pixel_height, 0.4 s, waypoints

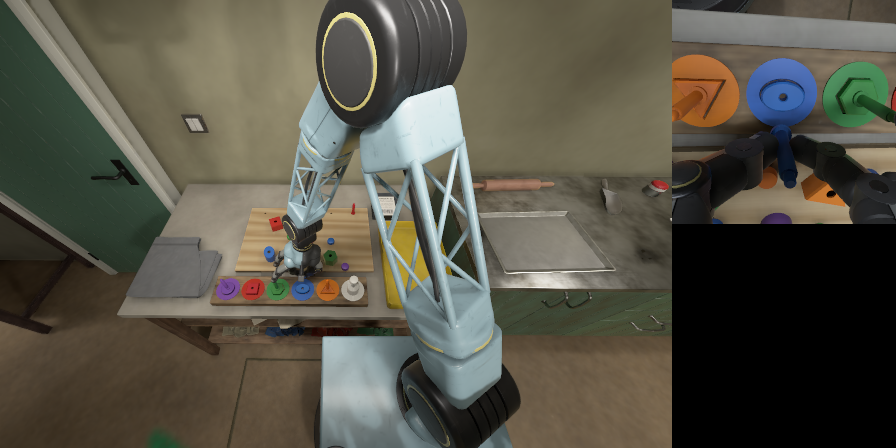R -117 796 417, -10 99 0, -99 -10 1, 5, tips 0 -16 175, 30 95 176, 0 13 177, -30 96 176. Base. Camera 924, 0 78 62, 100 0 0

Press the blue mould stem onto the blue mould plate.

R300280107500499499495t500521490i500500500m500469483r500500500 B500500500
